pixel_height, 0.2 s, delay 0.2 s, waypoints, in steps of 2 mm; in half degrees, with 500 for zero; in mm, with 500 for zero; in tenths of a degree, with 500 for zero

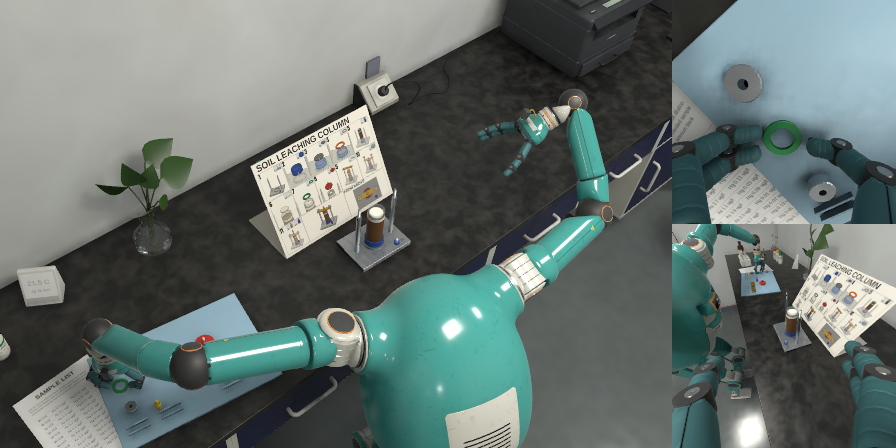R 458 1322 1393, -80 55 -25, -32 -4 95, 126, tips 0 -75 146, 12 74 147, -12 74 147. L -504 1633 858, 1 100 -1, 99 -1 -12, 42, tips 0 30 130, 12 -29 131, -12 -29 130. Base. Camera 2467, 2 76 65, 100 -2 0

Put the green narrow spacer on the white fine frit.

R495152573499500500500 L121385413500500500501t500500500i500500499m500500500 B499500500
